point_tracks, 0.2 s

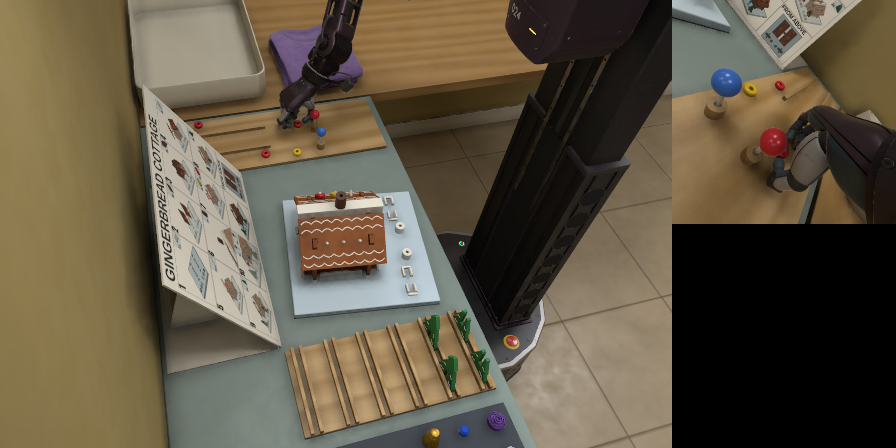R -92 -230 1309, -5 62 79, -86 37 -35, 17, tips 14 19 90, 14 60 91, 5 37 62, -8 33 55, -18 33 50. Base. Camera 1750, 5 -62 -79
0: (295.6, 83.0, 1.215)
1: (302.7, 122.3, 1.316)
2: (288.7, 127.1, 1.303)
3: (0.014, 0.019, 0.090)
4: (0.014, 0.060, 0.091)
5: (0.005, 0.037, 0.062)
6: (-0.008, 0.033, 0.055)
7: (-0.018, 0.033, 0.050)
base: (0.000, 0.000, 0.000)

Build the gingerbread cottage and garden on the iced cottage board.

0: (295.8, 82.9, 1.215)
1: (302.0, 122.6, 1.315)
2: (289.9, 126.7, 1.304)
3: (0.015, 0.024, 0.090)
4: (0.015, 0.056, 0.091)
